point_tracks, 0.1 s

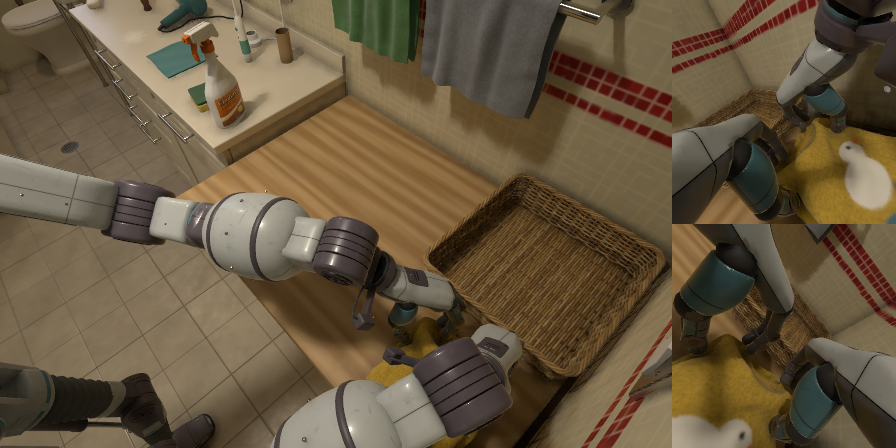R 249 260 652, 23 71 66, 64 -62 45, 56, tips 21 20 153, 30 97 155, 6 97 155. L 160 193 713, 13 73 67, -98 21 -4, 56, tips 21 -20 153, 30 -96 155, 6 -97 155. Base. Camera 771, -7 -60 -79
0: (487.4, 343.2, 0.573)
1: (474.4, 399.5, 0.635)
2: (496.3, 362.4, 0.669)
3: (0.021, 0.020, 0.153)
4: (0.030, 0.097, 0.155)
5: (0.006, 0.097, 0.155)
10: (425.1, 288.7, 0.633)
11: (403.2, 334.8, 0.711)
12: (444.3, 325.6, 0.714)
13: (0.021, -0.020, 0.153)
14: (0.030, -0.096, 0.155)
15: (0.006, -0.097, 0.155)
base: (0.000, 0.000, 0.000)

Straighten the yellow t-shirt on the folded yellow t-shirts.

0: (488.5, 341.8, 0.571)
1: (475.2, 398.5, 0.633)
2: (497.3, 361.1, 0.668)
3: (0.021, 0.019, 0.153)
10: (426.0, 287.8, 0.630)
11: (403.9, 334.2, 0.709)
12: (445.1, 324.9, 0.712)
